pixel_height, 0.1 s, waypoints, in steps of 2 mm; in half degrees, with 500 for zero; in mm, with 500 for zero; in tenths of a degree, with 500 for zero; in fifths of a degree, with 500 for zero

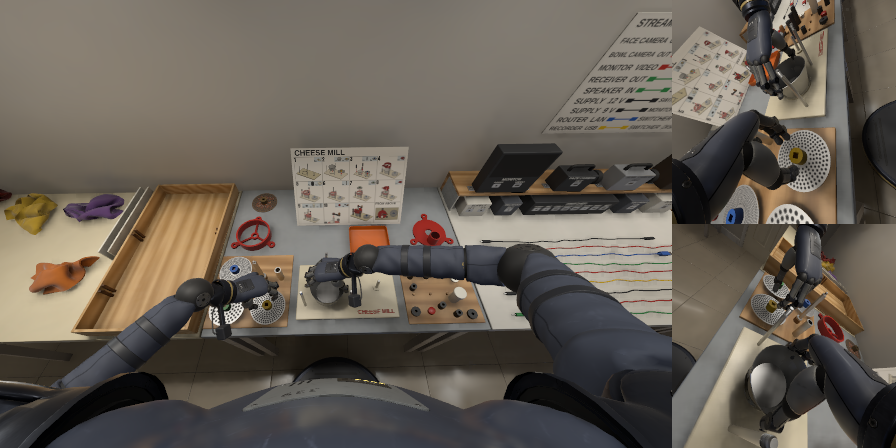R -31 711 266, -3 100 -1, -99 -3 17, 96, tips 16 -16 120, 21 109 123, 4 98 125, -12 96 121, -28 97 106. L -218 704 220, 0 100 0, -82 0 -57, 40, tips 15 -19 124, 24 -74 125, 7 -75 125, -10 -40 66, -21 -39 59. Base. Head 0 54. Camera 1625, 0 81 58, 100 0 0

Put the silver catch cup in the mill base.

R325286455500500500494t498507501i499489504m500494500l501499500 L263301458500499500501t500500500i500501500m500500500r500500500l500501501 B500500500 E499500
